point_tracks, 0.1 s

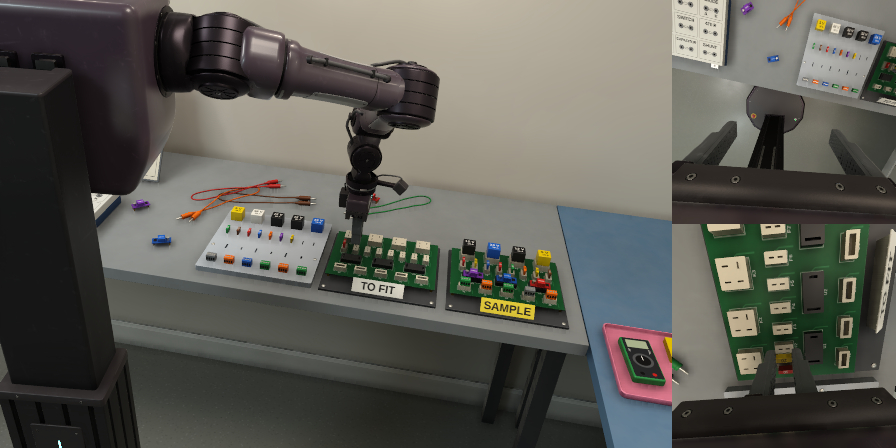R 47 27 1452, -6 85 52, -18 51 -84, 18. L -333 -266 1177, -6 85 52, 100 8 -1, 110. Base. Camera 824, 6 -85 -52
0: (360.0, 188.6, 1.389)
1: (357.1, 230.6, 1.468)
2: (354.6, 239.3, 1.436)
10: (149.1, 12.7, 1.114)
11: (189.9, 81.9, 1.176)
12: (120.0, 76.4, 1.177)
base: (0.000, 0.000, 0.000)

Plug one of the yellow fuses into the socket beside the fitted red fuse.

0: (360.0, 190.6, 1.391)
1: (356.4, 234.4, 1.462)
2: (355.1, 239.0, 1.445)
10: (149.1, 12.6, 1.114)
11: (189.9, 81.8, 1.176)
12: (120.0, 76.4, 1.178)
